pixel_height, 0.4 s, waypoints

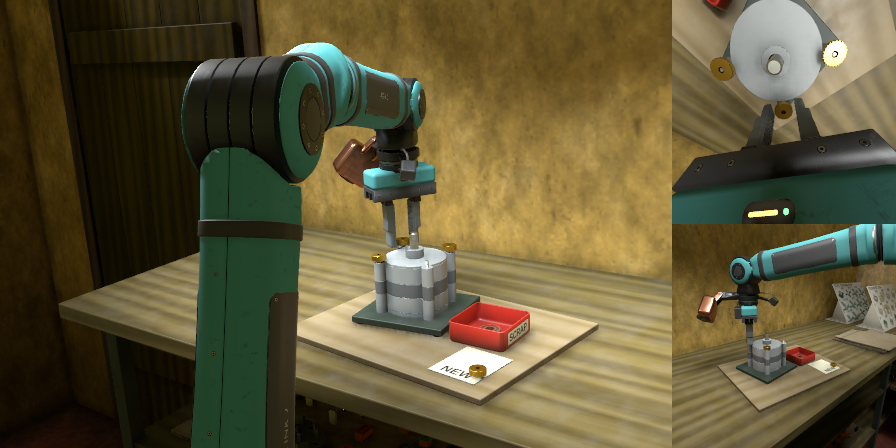R 85 384 1293, 0 100 0, -94 0 -33, 30. Camera 509, -2 26 96, 100 7 0

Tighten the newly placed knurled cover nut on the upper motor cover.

R402237126500377500500
